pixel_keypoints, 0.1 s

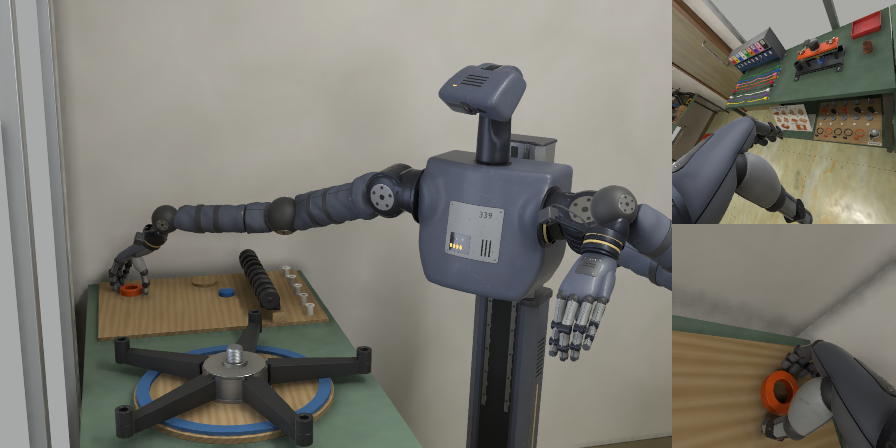R -542 168 2239, -2 96 27, -95 -10 30, 72, tips 15 4 124, 21 90 125, 4 90 125, -12 91 122, -28 93 108. L 373 181 1348, -2 96 27, 57 -21 79, 96, tips 15 12 123, 21 -106 124, 4 -106 125, -13 -107 122, -28 -104 102. Base. Camera 796, 2 -96 -27

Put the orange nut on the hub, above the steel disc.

R293529500308597501281590499t500505500i500495500m500495500r500495500l500495501 L739561500t500500500 B500500500
